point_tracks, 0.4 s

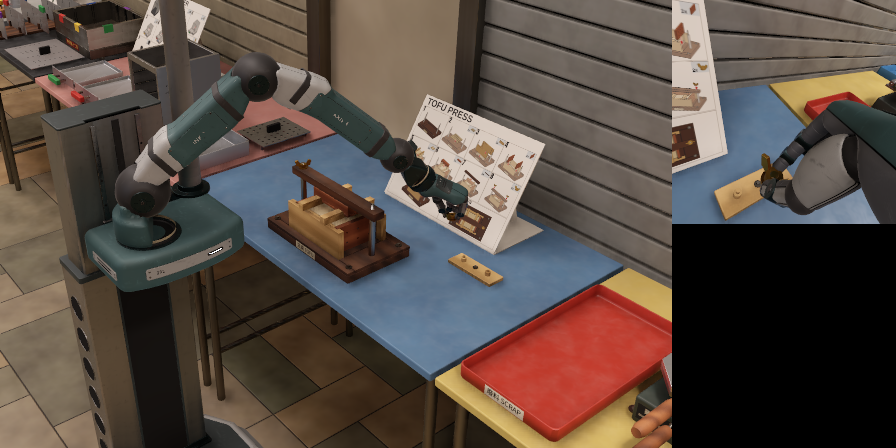R 272 -23 1968, 14 59 80, 95 15 -27, 4, tips 16 33 124, 15 60 126, 7 45 65. Base. Camera 1965, -1 -86 -51
0: (449.6, 181.0, 1.873)
1: (445.9, 212.4, 1.971)
2: (456.1, 213.9, 1.965)
3: (0.016, 0.033, 0.124)
4: (0.015, 0.060, 0.126)
5: (0.007, 0.045, 0.065)
base: (0.000, 0.000, 0.000)

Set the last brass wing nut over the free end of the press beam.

0: (408.5, 167.1, 1.879)
1: (406.0, 199.1, 1.978)
2: (414.4, 200.1, 1.973)
3: (0.017, 0.045, 0.121)
4: (0.017, 0.047, 0.122)
5: (0.007, 0.045, 0.064)
base: (0.000, 0.000, 0.001)
